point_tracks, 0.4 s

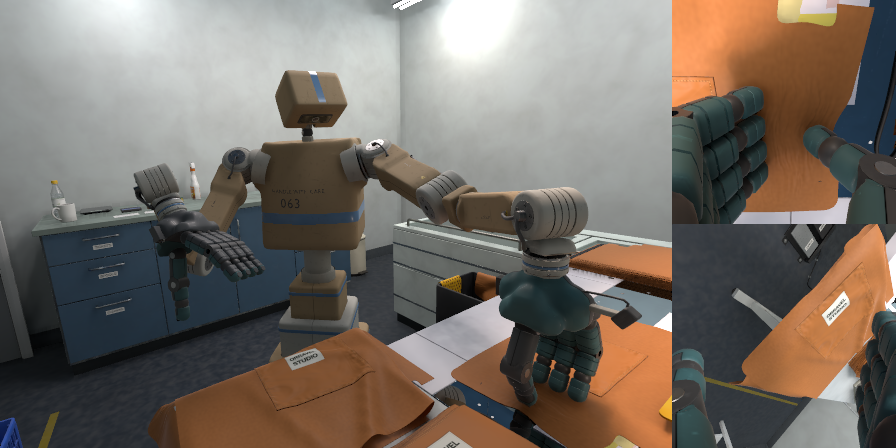R -259 135 753, 51 85 -15, 80 -53 -29, 156, tips 0 -96 181, 43 93 184, 14 93 184, -14 93 184, -43 93 184. L 318 245 565, 7 98 20, -83 16 -53, 37, tips 0 33 180, 43 -29 183, 14 -29 183, -14 -29 183, -43 -29 183. Camera 1202, -5 -98 -21
0: (185.5, 238.6, 0.771)
1: (182.6, 307.3, 0.778)
2: (241.8, 267.0, 0.727)
3: (0.000, -0.096, 0.181)
4: (0.043, 0.093, 0.184)
5: (0.014, 0.093, 0.184)
6: (-0.014, 0.093, 0.184)
7: (-0.043, 0.093, 0.184)
10: (541.5, 307.8, 0.541)
11: (527.8, 386.4, 0.550)
12: (547.2, 372.3, 0.580)
13: (0.000, 0.033, 0.180)
14: (0.043, -0.029, 0.183)
15: (0.014, -0.029, 0.183)
16: (-0.014, -0.029, 0.183)
17: (-0.043, -0.029, 0.183)

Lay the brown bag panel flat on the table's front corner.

0: (185.5, 238.6, 0.770)
1: (182.5, 307.2, 0.778)
2: (241.8, 267.0, 0.727)
10: (540.9, 311.0, 0.543)
11: (529.1, 387.3, 0.556)
12: (544.2, 376.1, 0.580)
13: (0.000, 0.028, 0.180)
14: (0.043, -0.023, 0.183)
15: (0.014, -0.023, 0.183)
16: (-0.014, -0.023, 0.183)
17: (-0.043, -0.023, 0.183)
